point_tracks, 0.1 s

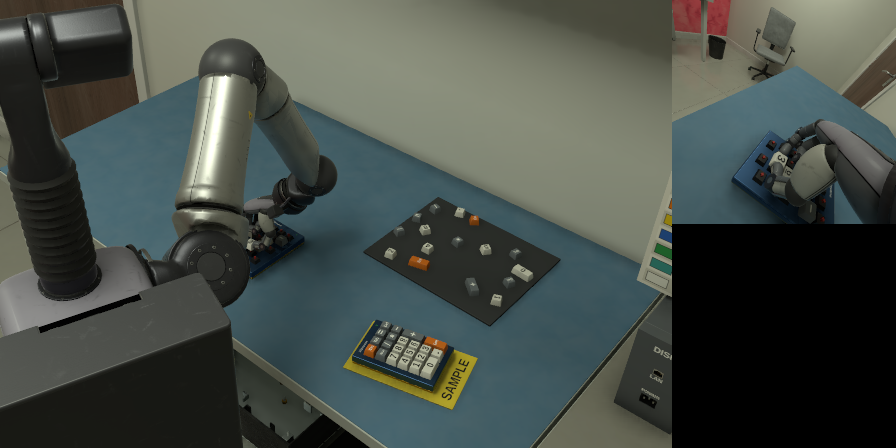R -154 38 1469, -23 89 39, -75 -42 52, 5, tips 15 25 91, 16 50 92, 5 36 57, -8 35 51. Base. Camera 1787, 1 -78 -62
0: (262.2, 183.3, 1.422)
1: (253.9, 247.5, 1.462)
2: (244.0, 241.4, 1.475)
3: (0.015, 0.025, 0.091)
4: (0.016, 0.050, 0.092)
5: (0.005, 0.036, 0.057)
6: (-0.008, 0.035, 0.051)
base: (0.000, 0.000, 0.000)

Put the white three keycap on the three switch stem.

0: (262.8, 183.9, 1.424)
1: (253.1, 247.4, 1.465)
2: (245.5, 242.5, 1.476)
3: (0.014, 0.028, 0.090)
4: (0.015, 0.048, 0.091)
